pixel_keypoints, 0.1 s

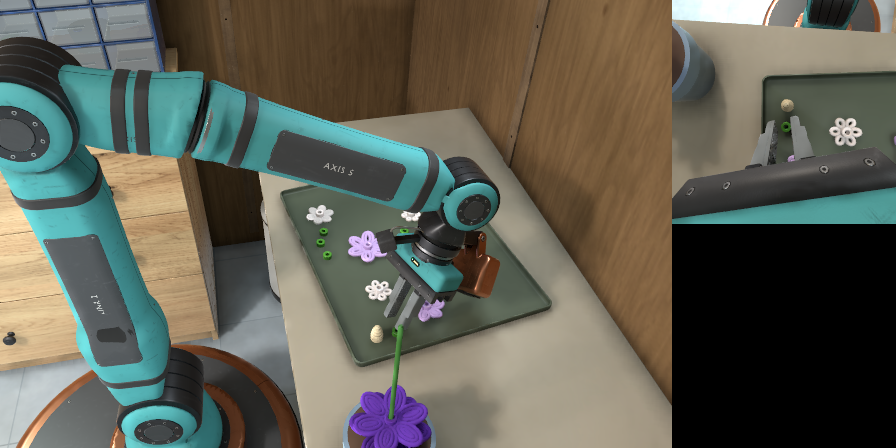R 96 143 934, -35 82 44, -53 -57 64, 19. Camera 785, -1 -74 -67

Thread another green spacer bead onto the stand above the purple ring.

R592556512566657514553635510
